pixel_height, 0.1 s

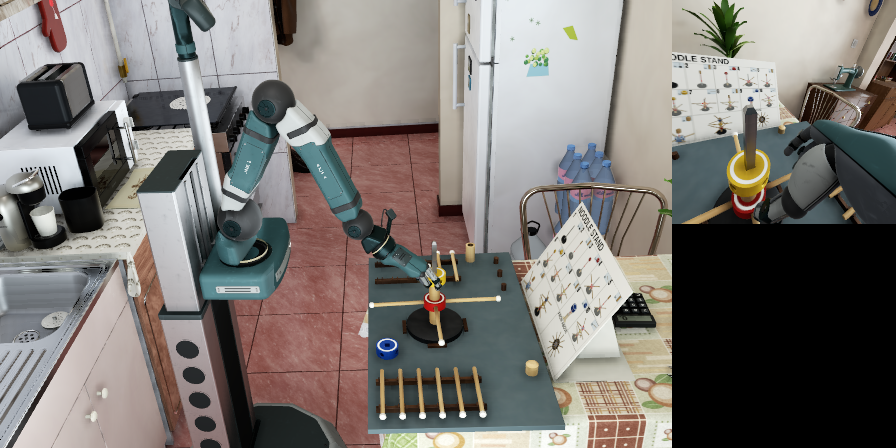R 149 999 1429, 37 86 34, 65 2 -76, 48, tips 16 2 124, 15 88 122, 7 43 74. Base. Camera 1192, -4 50 87, 100 8 0

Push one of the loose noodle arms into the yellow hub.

R417291182516525505487t500510487i501488485m500499499 B500500500
